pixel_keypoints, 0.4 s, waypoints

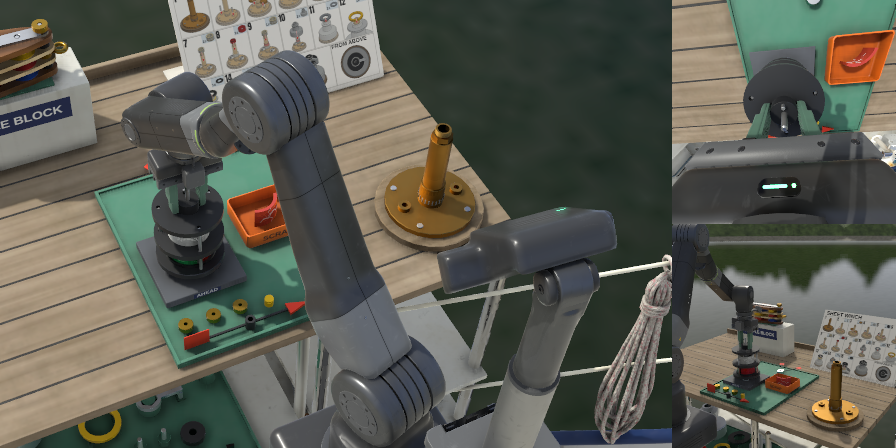R -247 -39 1863, -7 65 76, 89 -31 34, 37. Base. Camera 1580, 6 -65 -76

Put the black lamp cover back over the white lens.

R350400507346476510357471504 B500500500
